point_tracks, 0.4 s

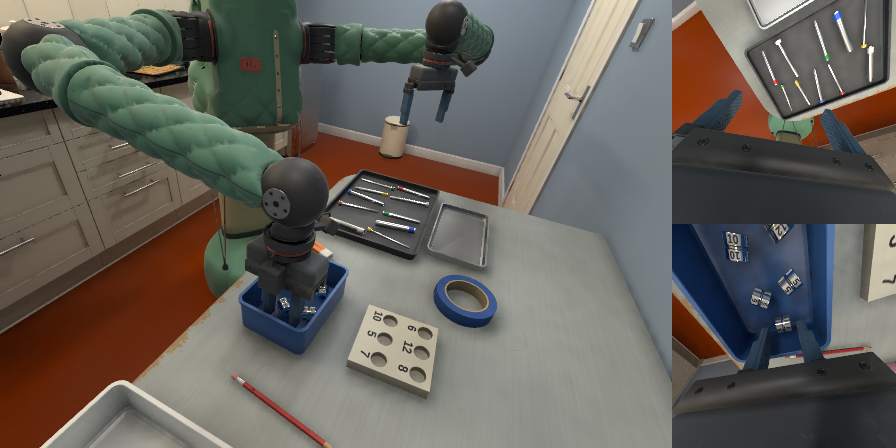R -85 140 512, -15 86 48, 88 34 -32, 36. L 220 -269 835, -10 82 56, -88 20 -44, 110. Camera 463, 10 -82 -56
0: (287.2, 249.6, 0.454)
1: (266.2, 305.5, 0.521)
2: (296.0, 320.7, 0.503)
10: (434.4, 66.0, 0.767)
11: (401.5, 118.8, 0.806)
12: (440.3, 116.1, 0.864)

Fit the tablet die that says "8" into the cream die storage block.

0: (284.8, 267.4, 0.469)
1: (264.8, 319.6, 0.535)
2: (293.7, 334.9, 0.517)
10: (434.3, 66.0, 0.767)
11: (401.5, 118.7, 0.806)
12: (440.3, 116.0, 0.864)
